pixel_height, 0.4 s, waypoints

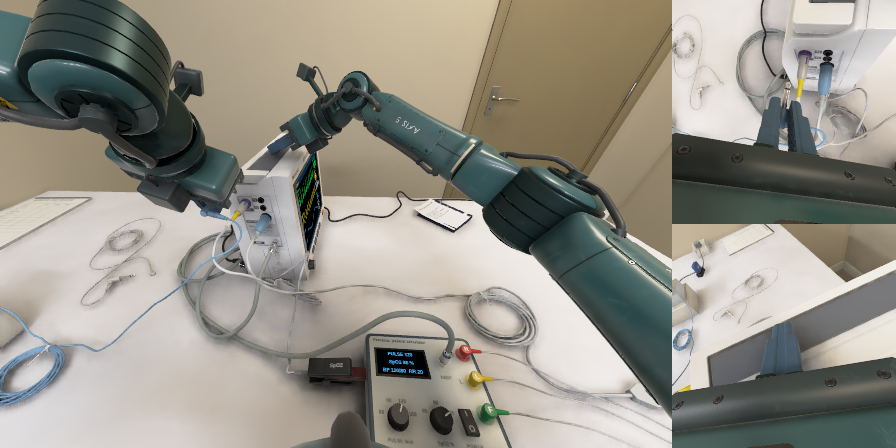R -131 146 504, -82 49 30, 35 1 94, 0. L -185 166 298, -20 79 59, 94 32 -11, 10. Base. Camera 422, 0 56 83, 100 0 0

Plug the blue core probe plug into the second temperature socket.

R275152266498500498501 L251213218501499498490 B500500500
